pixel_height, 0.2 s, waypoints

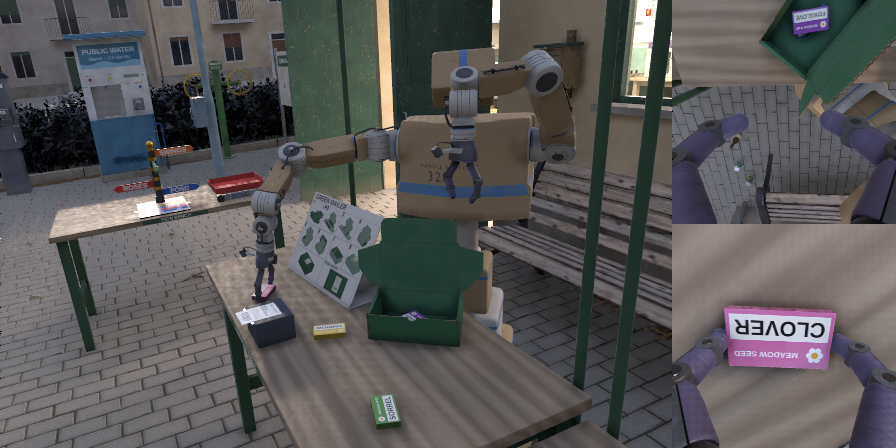R -297 744 1534, -13 99 3, 25 0 97, 85, tips 0 -55 147, 0 46 147. L 293 387 1245, -3 99 -10, -40 7 91, 59, tips 0 38 138, 0 -38 139. Base. Camera 800, -3 33 94, 100 8 0

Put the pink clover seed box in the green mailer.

R264289056500500500484t500513500i500483499 L461197413500500500499t500501500i500500500 B500500500
